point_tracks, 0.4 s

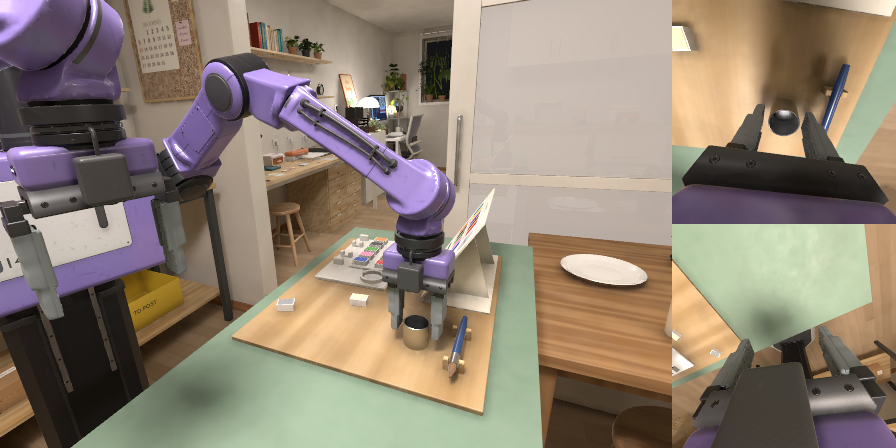R -201 50 332, 5 95 31, -68 26 -69, 94. L 126 155 556, 4 95 31, 86 12 -49, 53. Base. Camera 371, -5 -95 -31
0: (83.1, 145.1, 0.294)
1: (178.3, 256.4, 0.371)
2: (42.0, 301.8, 0.293)
10: (417.7, 251.3, 0.519)
11: (439.2, 328.8, 0.539)
12: (393.4, 316.8, 0.574)
base: (0.000, 0.000, 0.000)

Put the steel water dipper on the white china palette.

0: (82.8, 145.1, 0.294)
1: (178.1, 256.4, 0.371)
2: (41.7, 301.9, 0.293)
10: (417.7, 253.2, 0.520)
11: (439.3, 330.5, 0.539)
12: (393.5, 318.4, 0.575)
